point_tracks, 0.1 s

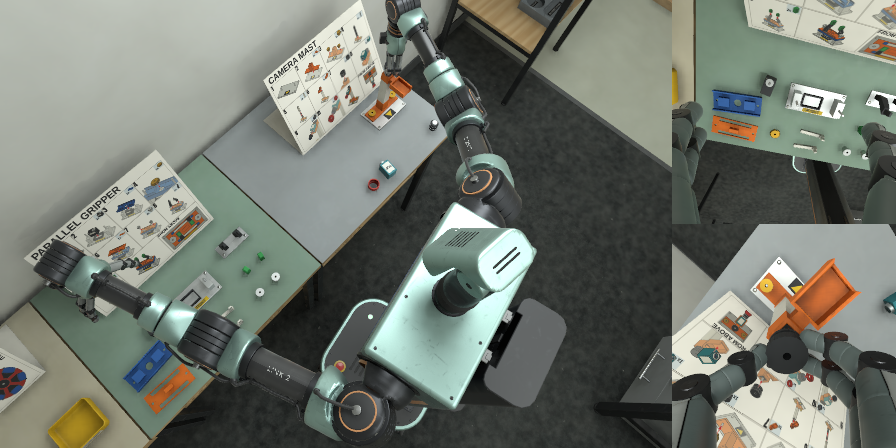R 164 -483 1451, -4 33 94, 8 94 -33, 23, tips 0 -20 145, 12 21 146, -12 20 146. L -526 153 1125, -3 34 94, 54 -79 30, 126, tips 0 75 145, 12 -74 147, -12 -74 147. Base. Camera 1434, 3 -33 -94
0: (395.1, 35.7, 1.338)
1: (388.2, 57.6, 1.459)
2: (389.9, 69.4, 1.444)
3: (0.000, -0.020, 0.145)
4: (0.012, 0.021, 0.146)
5: (-0.012, 0.020, 0.146)
10: (87.9, 276.3, 1.012)
11: (131.9, 262.9, 1.147)
12: (89.5, 314.3, 1.103)
13: (0.000, 0.075, 0.145)
14: (0.012, -0.074, 0.147)
15: (-0.012, -0.074, 0.147)
base: (0.000, 0.000, 0.000)

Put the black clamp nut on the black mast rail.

0: (394.8, 37.1, 1.344)
1: (388.2, 60.8, 1.461)
2: (389.3, 68.6, 1.452)
3: (0.000, 0.008, 0.132)
4: (0.012, -0.002, 0.137)
5: (-0.012, -0.003, 0.137)
10: (87.8, 276.4, 1.012)
11: (131.8, 263.1, 1.147)
12: (89.5, 314.5, 1.103)
base: (0.000, 0.000, 0.001)
